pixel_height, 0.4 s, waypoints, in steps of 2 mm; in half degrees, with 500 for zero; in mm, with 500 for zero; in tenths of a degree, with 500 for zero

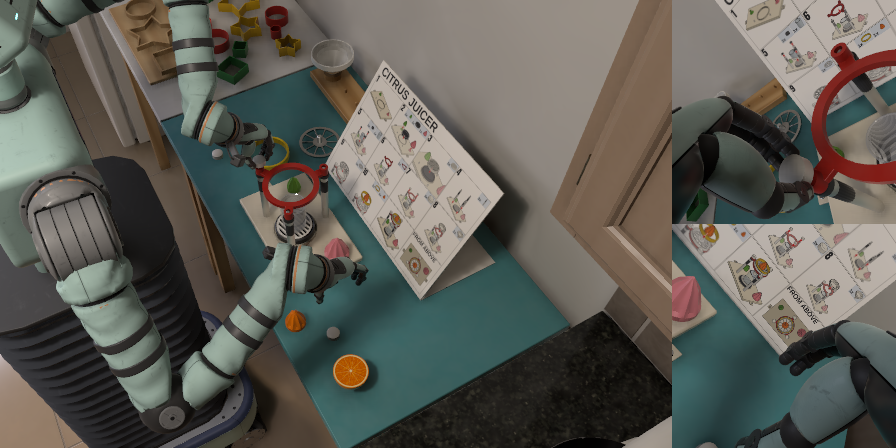R -3 1068 632, 0 100 1, 82 -1 57, 68, tips 13 -1 105, 18 79 105, 3 79 105. L -163 1001 894, 0 100 0, -66 0 -75, 20, tips 12 -23 104, 18 -56 105, 3 -55 105. Base. Camera 1999, -1 81 59, 100 1 0

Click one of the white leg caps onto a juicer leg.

R337287466500500500501t500500500i500500500m500500500 L258159499493500509485t501490498i499508498m500503499
